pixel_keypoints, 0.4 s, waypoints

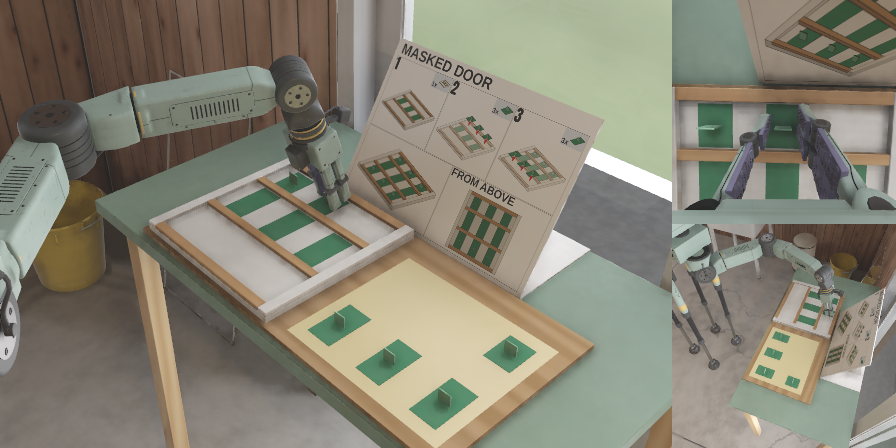R -11 -59 1478, 23 65 72, 68 42 -60, 34. Camera 854, -1 -82 -58

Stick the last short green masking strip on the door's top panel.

R492363452499430456520448455
